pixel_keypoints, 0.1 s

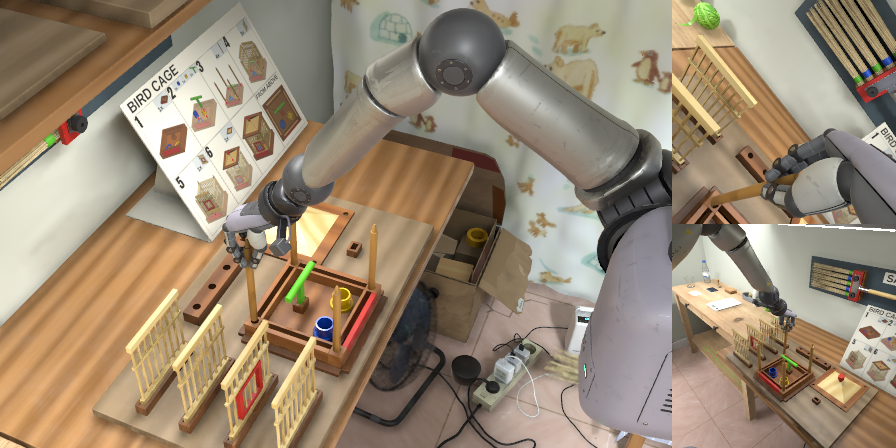R -131 53 1181, 0 74 67, -92 -27 29, 2, tips 14 31 105, 20 43 104, 5 49 106, -8 31 52. Base. Camera 1019, 0 -74 -67

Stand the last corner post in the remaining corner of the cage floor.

R406465496417556500407552499t499508498i500498499m500494497r500500500 B500500500
